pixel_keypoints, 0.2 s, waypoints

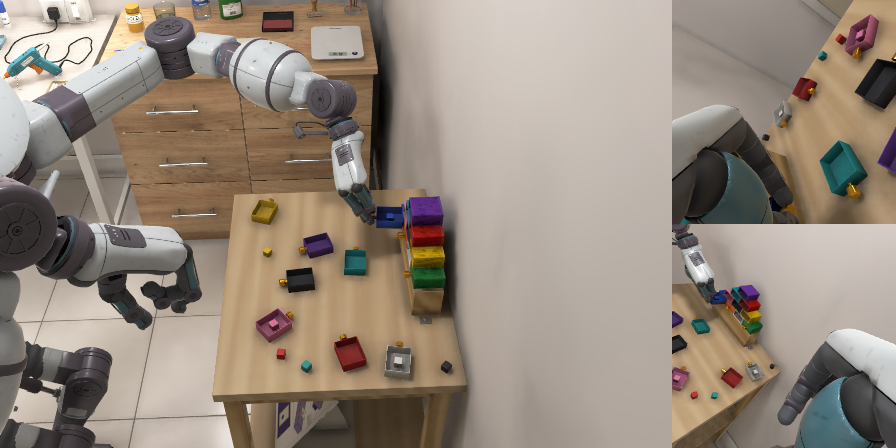R -218 105 799, 1 72 69, 89 -32 33, 11, tips 21 35 153, 23 80 154, 9 54 92. L 71 -25 1378, 44 72 54, 0 -60 80, 0, tips 21 -44 153, 24 -73 155, 9 -56 79. Base. Camera 1834, -1 -72 -69

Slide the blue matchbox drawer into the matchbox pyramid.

R304524500311633499338617501t500500500i500500500m500500500 L508418500532476501534484501t501494499i501506499m500500500 B500500500
